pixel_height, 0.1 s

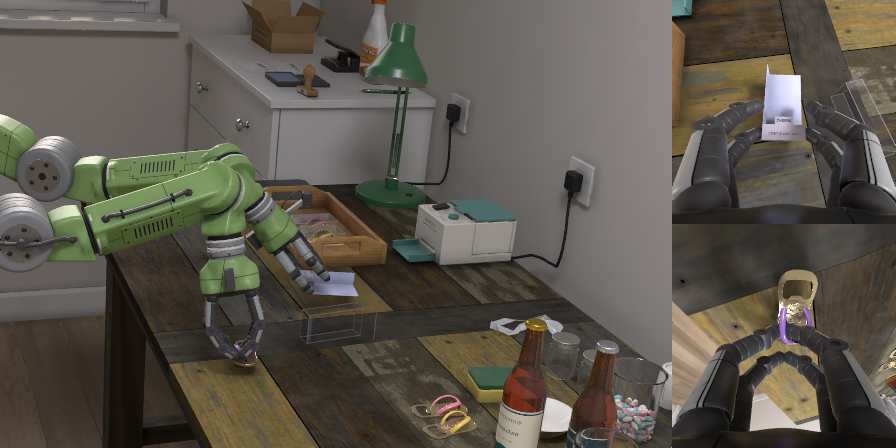R -82 794 1593, 19 95 -23, 98 -17 14, 0, tips 18 -9 146, 18 7 147, -18 6 146, -18 -6 146. L 27 768 1869, 64 76 13, 20 0 -98, 44, tips 18 30 146, 18 -30 147, -18 -31 147, -18 31 147. Camera 837, 3 34 94, 100 -9 0

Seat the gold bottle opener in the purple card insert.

R240338061499482501500t500504499i500494498m500494497r500506497 L297270082500506500501t500500499i500500500m500503500r500497500
